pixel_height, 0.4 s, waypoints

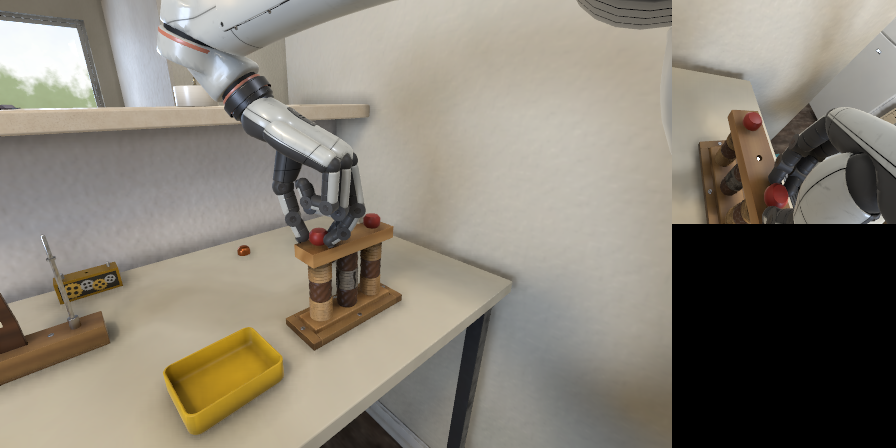R -29 182 450, 0 100 0, 100 0 -7, 23, tips 21 42 177, 34 88 178, 9 86 178, -14 57 94, -30 56 85. Base. Camera 360, 0 36 93, 100 1 0

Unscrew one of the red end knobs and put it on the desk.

R318229180500422500481t501521495i498488497m499493497r500500494l502501495 B500500500
